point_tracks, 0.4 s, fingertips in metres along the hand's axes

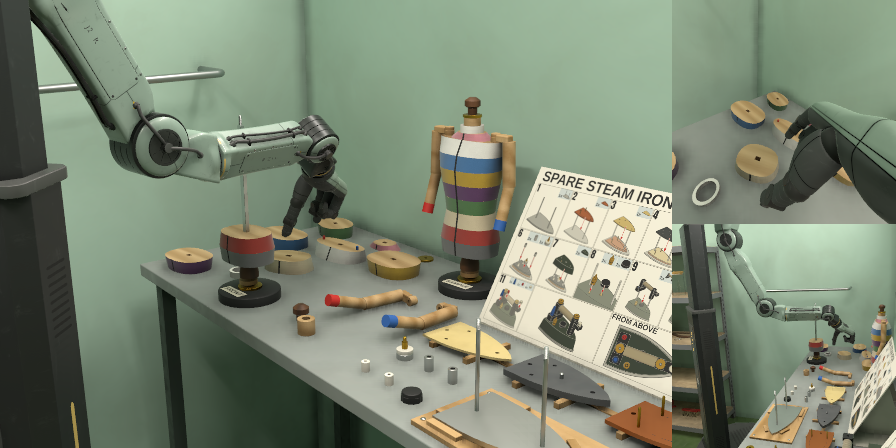R -67 -4 1797, -34 83 45, 52 -23 82, 65, tips 20 -1 149, 20 113 150, 8 53 90, -13 48 80. Base. Camera 598, -2 -96 -27
0: (321.9, 171.8, 1.743)
1: (291.3, 225.9, 1.762)
2: (313.8, 216.5, 1.832)
3 thumb: (0.020, -0.001, 0.149)
4 index: (0.020, 0.113, 0.150)
5 middle: (0.008, 0.053, 0.090)
6 ring: (-0.013, 0.048, 0.080)
base: (0.000, 0.000, 0.000)

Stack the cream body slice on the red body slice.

0: (307.0, 190.7, 1.800)
1: (278.0, 243.4, 1.818)
2: (299.5, 233.2, 1.889)
3 thumb: (0.020, -0.002, 0.149)
4 index: (0.020, 0.114, 0.150)
5 middle: (0.008, 0.052, 0.089)
6 ring: (-0.013, 0.049, 0.079)
